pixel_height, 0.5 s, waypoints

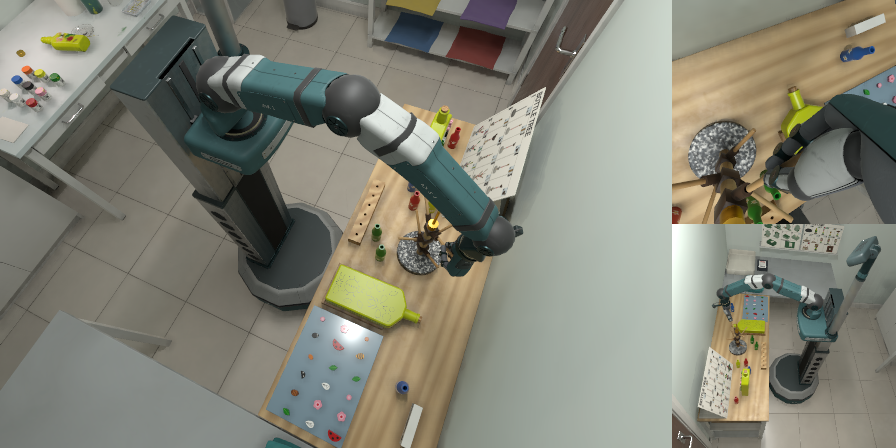R 238 870 308, -10 72 68, -14 67 -73, 0, tips 16 42 124, 21 54 125, 4 49 125. Base. Camera 1163, -5 91 40, 100 6 0

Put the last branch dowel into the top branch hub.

R445247285499501498500t500502499i499498499m500500500 B500500500
